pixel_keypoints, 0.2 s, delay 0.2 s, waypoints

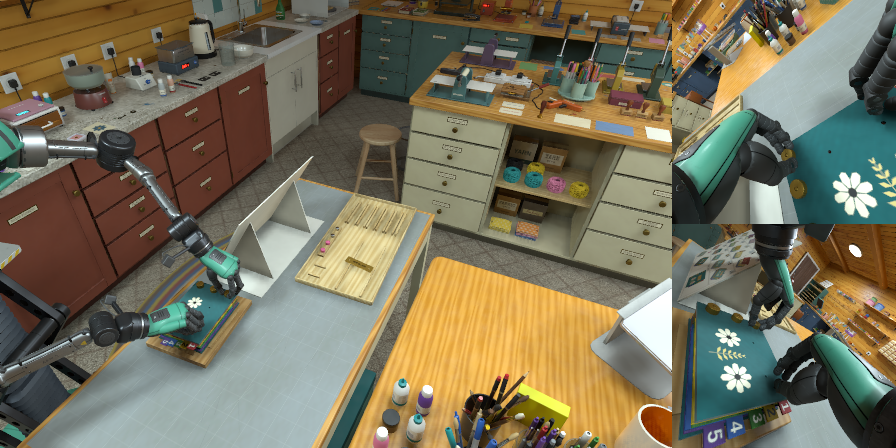R -366 267 1111, 35 58 73, 76 -64 14, 2, tips 15 39 124, 23 56 126, 6 56 126, -10 40 66, -21 39 60. L -306 190 1216, 0 78 62, -94 -20 26, 11, tips 18 -33 124, 23 -58 124, 6 -60 125, -10 -43 56, -22 -42 51. Base. Camera 977, 1 -79 -61

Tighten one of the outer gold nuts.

R328626503352664502363650504t500488502i500499500m500499500r500500500l500499499 L385554504389598503395602504t496478492i498508497m500510496r499500500l500500500 B500500500
